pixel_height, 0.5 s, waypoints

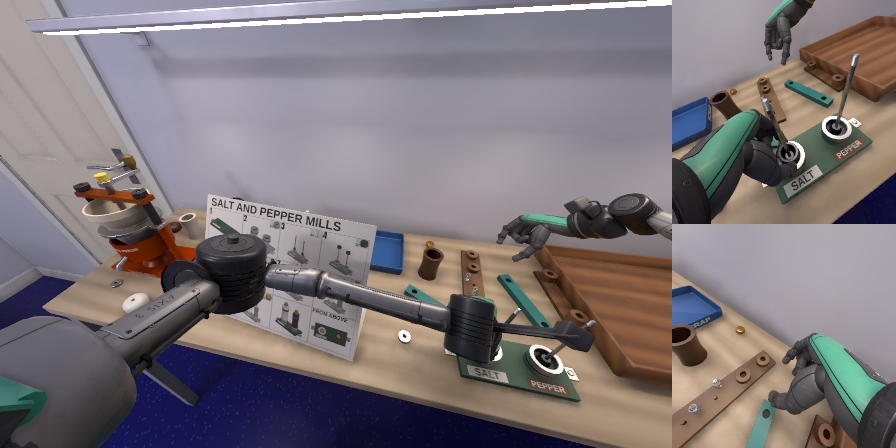R 447 416 429, -38 93 -2, -4 1 100, 31, tips 15 15 124, 15 79 125, 6 43 74, -10 40 66, -22 39 59. L 286 449 207, 37 92 -16, -38 -1 -93, 18, tips 14 -24 124, 15 -68 125, 6 -45 63, -11 -42 56, -22 -42 51. Base. Camera 505, -1 61 80, 100 2 0

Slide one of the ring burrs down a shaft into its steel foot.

R462239096500500500499t500500500i500500500m500500499r500500500l501500500 L484338061500500500506t500505500i500495500m500500500r501500500l500500500 B500500500
